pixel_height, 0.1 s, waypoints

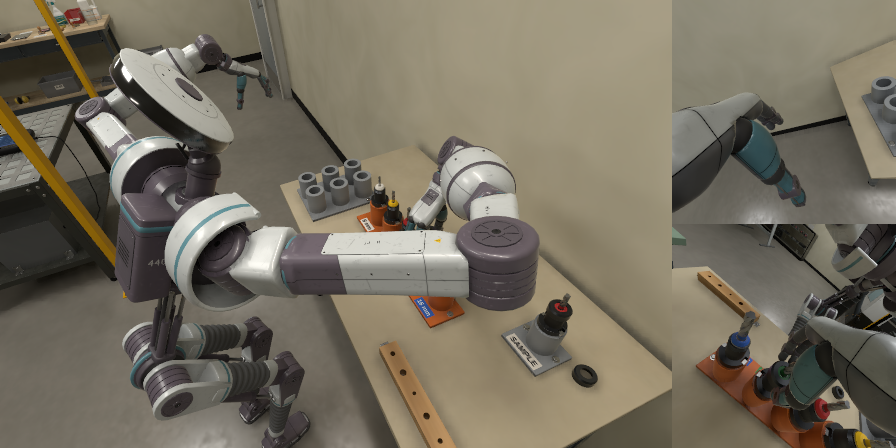R 182 751 717, 0 100 0, -84 0 -55, 51, tips 21 22 153, 34 93 155, 9 94 154. L -395 586 1424, 0 100 0, -75 0 -66, 119, tips 22 14 152, 30 -130 154, 6 -130 154. Camera 916, -7 68 73, 99 10 0

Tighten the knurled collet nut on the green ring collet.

R425239164500501500492t500503500i500494500m500495500 L254098330
